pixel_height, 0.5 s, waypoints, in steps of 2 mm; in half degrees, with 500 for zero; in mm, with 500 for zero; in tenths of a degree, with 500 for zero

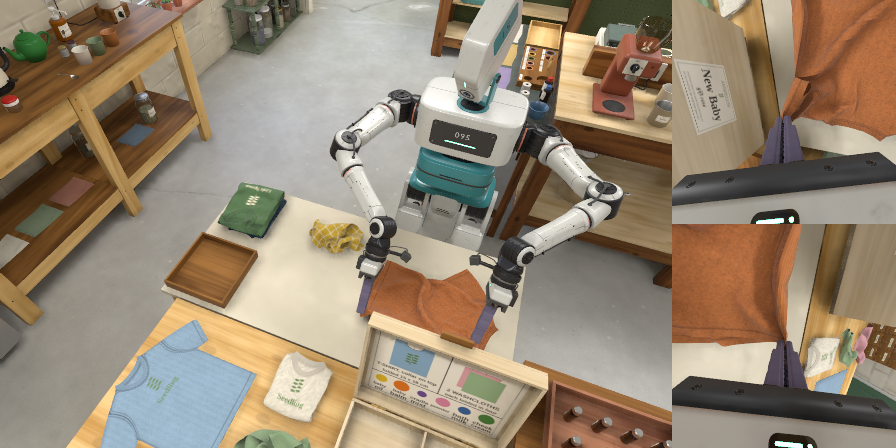R 77 1125 619, -21 82 -53, -31 -57 -76, 3. L 376 1057 496, -29 82 -49, 31 57 76, 3. Base. Camera 2018, 0 76 64, 100 0 0

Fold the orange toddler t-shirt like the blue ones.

R360309446500500500501 L475338480499500501502 B500500500
